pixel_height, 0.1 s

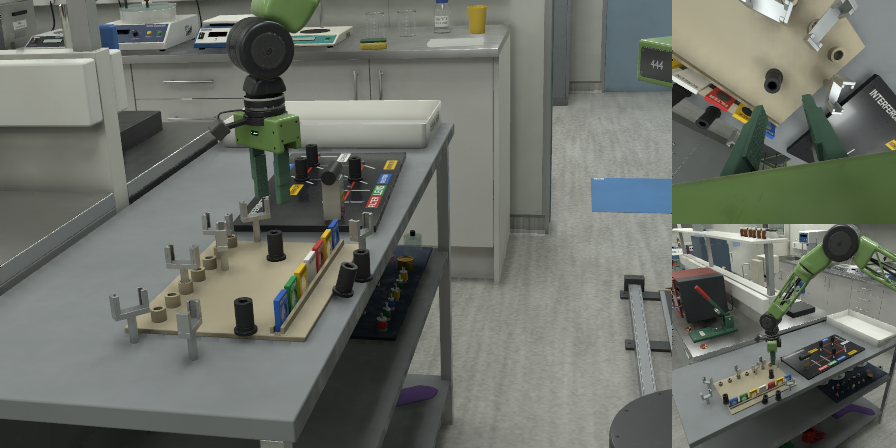R -126 443 1465, 1 100 0, -67 0 74, 45. Base. Camera 546, -2 32 95, 100 6 0

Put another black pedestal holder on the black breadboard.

R267209102500504500500 B500500500
